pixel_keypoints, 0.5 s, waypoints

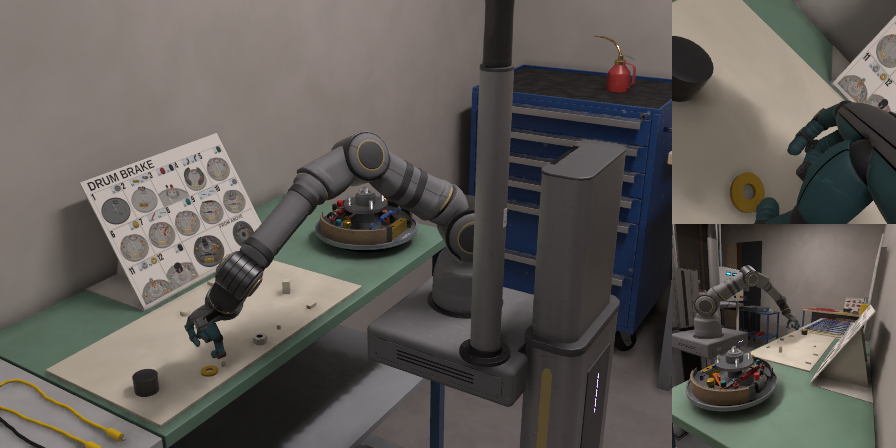R -235 234 1489, 3 92 38, -68 -26 69, 26, tips 13 12 91, 13 67 91, 5 36 62. Base. Camera 1689, -3 -92 -38

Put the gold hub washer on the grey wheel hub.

R367636513380729514367716511t500500500i500500500m499500500 B500500500
